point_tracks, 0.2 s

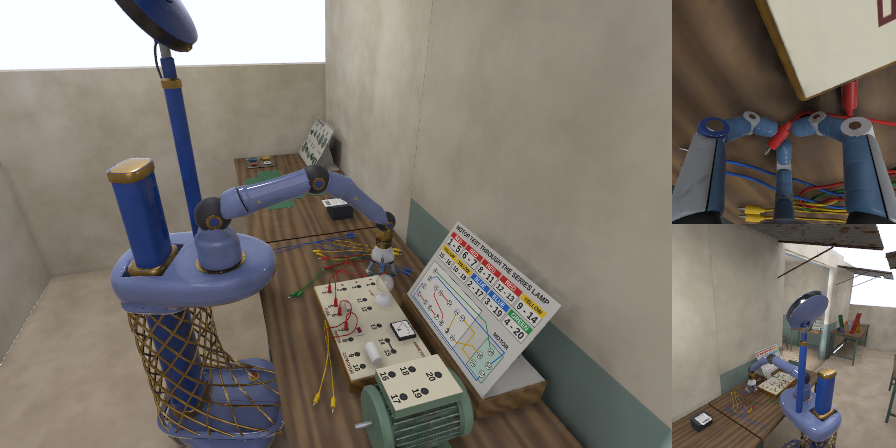R 180 211 1511, -1 88 48, -78 -30 54, 19, tips 0 -17 132, 15 9 132, -16 9 132. Base. Camera 909, 1 -88 -48
0: (382.1, 250.6, 1.454)
1: (384.4, 278.0, 1.501)
2: (376.1, 274.3, 1.522)
3: (0.000, -0.017, 0.132)
4: (0.015, 0.009, 0.132)
5: (-0.016, 0.009, 0.132)
base: (0.000, 0.000, 0.000)

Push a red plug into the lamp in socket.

0: (382.1, 251.3, 1.455)
1: (382.2, 277.7, 1.506)
2: (377.9, 275.8, 1.517)
3: (0.000, -0.008, 0.126)
4: (0.003, 0.002, 0.122)
5: (-0.002, 0.001, 0.122)
